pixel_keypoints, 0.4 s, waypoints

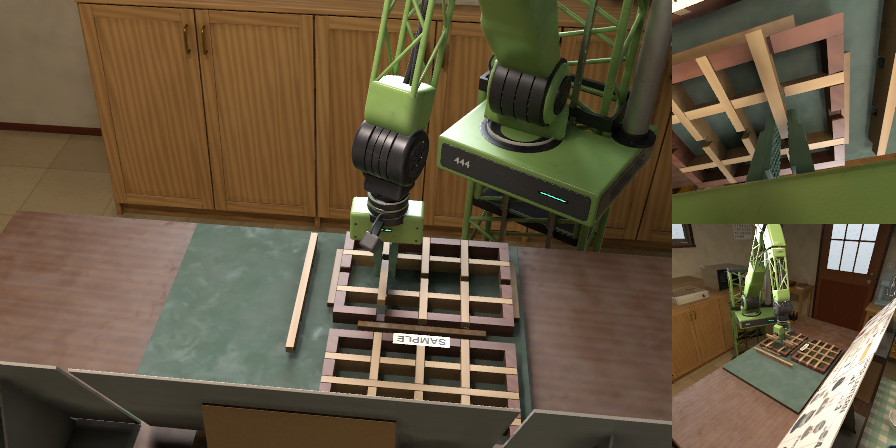R 79 85 1381, 0 80 60, -99 -7 9, 11. Camera 954, 0 -80 -60

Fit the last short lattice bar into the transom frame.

R550495503554582504541581503
